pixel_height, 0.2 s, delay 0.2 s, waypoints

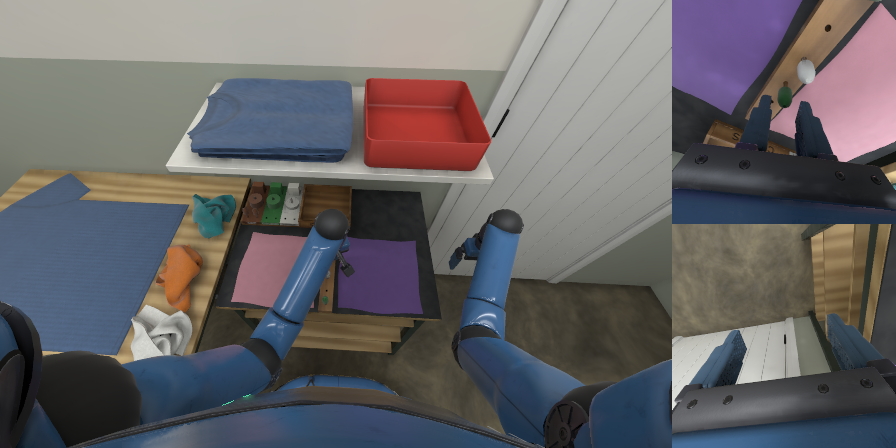R 420 772 392, 0 100 0, -100 0 5, 94. L -23 709 387, -6 98 18, -94 0 -34, 30. Head 3 54. Camera 794, 0 81 58, 100 0 0

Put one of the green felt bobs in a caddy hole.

R468264023500499500500 L327260064500500500500 E501500
